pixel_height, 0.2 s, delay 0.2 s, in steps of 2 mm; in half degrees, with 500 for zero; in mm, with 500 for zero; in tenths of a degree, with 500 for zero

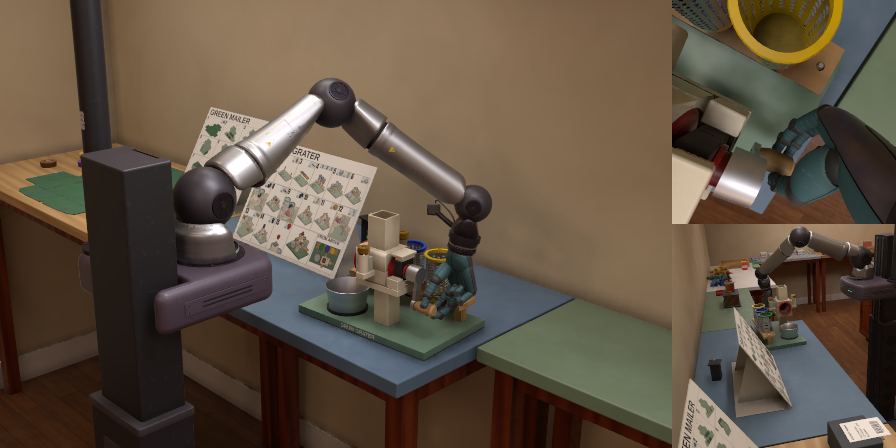R 194 785 1752, -63 67 -40, 49 74 46, 21, tips 14 28 124, 24 63 126, 6 64 125, -10 42 56, -22 42 51. Base. Camera 1759, 0 32 95, 100 0 0

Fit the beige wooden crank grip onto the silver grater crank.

R431305488512500488485t503517495i499491497m500493497r500500500l500500499 B500500500
